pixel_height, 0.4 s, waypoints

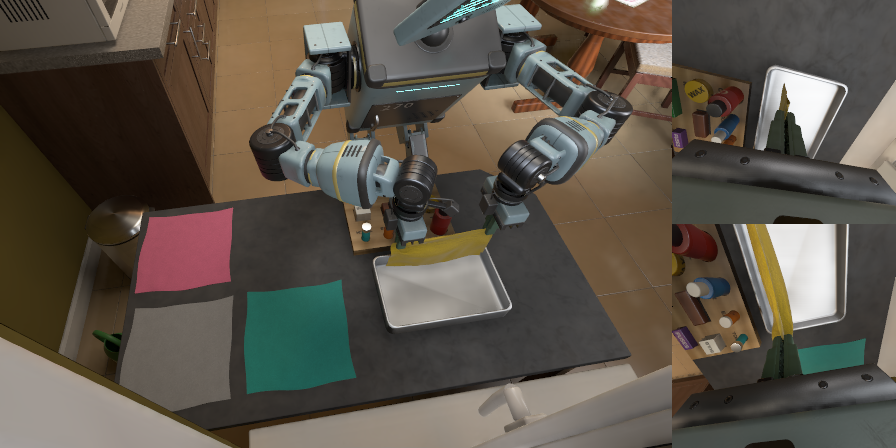R 136 739 476, -1 100 0, 17 0 -99, 3. L 346 739 514, 0 100 0, 17 0 -99, 3. Base. Camera 925, -1 81 58, 100 1 0

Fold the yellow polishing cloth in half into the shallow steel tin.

R399241186500500500501 L488227186500500500501 B502519500
